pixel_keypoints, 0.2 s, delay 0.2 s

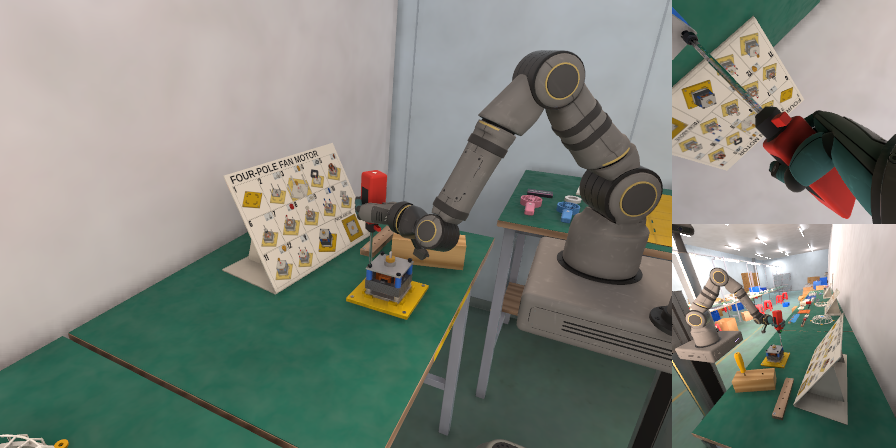R 74 -50 987, -2 -41 91, -100 -1 -3, 8, tips 11 23 100, 18 48 103, 3 40 103. Base. Camera 577, 1 -92 -40

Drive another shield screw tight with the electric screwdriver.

R538500502536466501528466501t504521495i499484494m501490496 B500500500
